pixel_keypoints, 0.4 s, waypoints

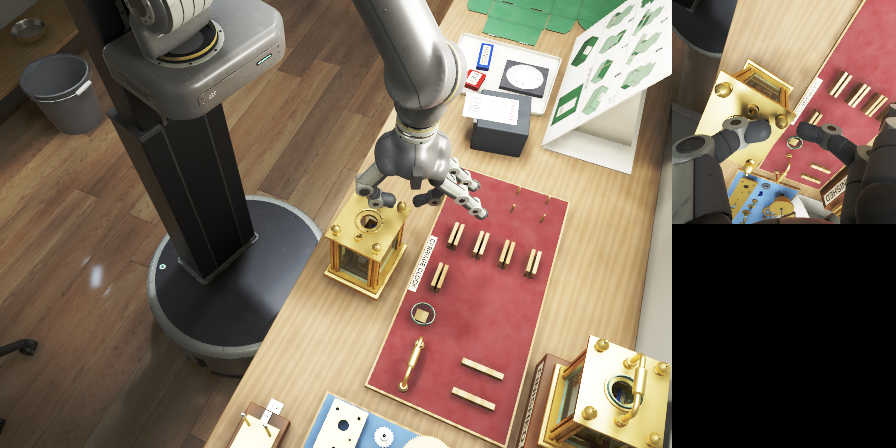R 115 -35 895, 1 56 83, 100 -1 0, 27, tips 0 -26 158, 30 121 160, 0 24 161, -30 124 157. Base. Camera 885, -1 -56 -83

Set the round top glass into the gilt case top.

R585416449555487456598486455t500488503i500504496m500512503r500500500 B500500500
